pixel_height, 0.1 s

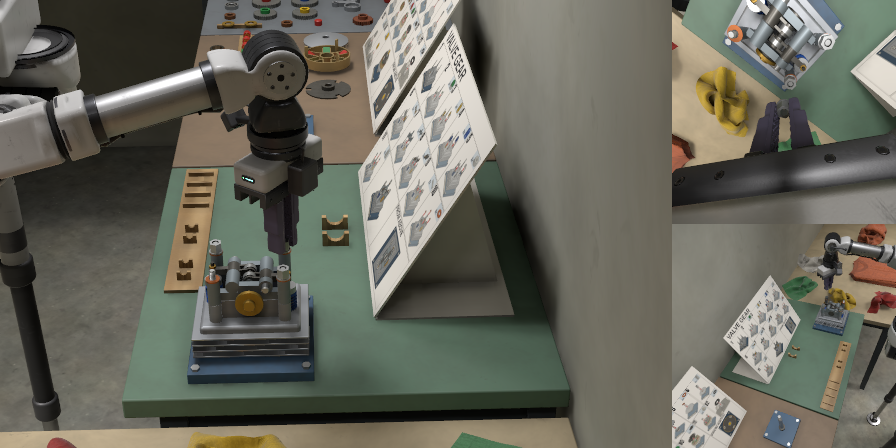R -72 701 1140, 0 100 -1, 58 0 82, 13. Base. Camera 890, -1 51 86, 100 1 0

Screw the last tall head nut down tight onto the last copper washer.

R242237186501467501487
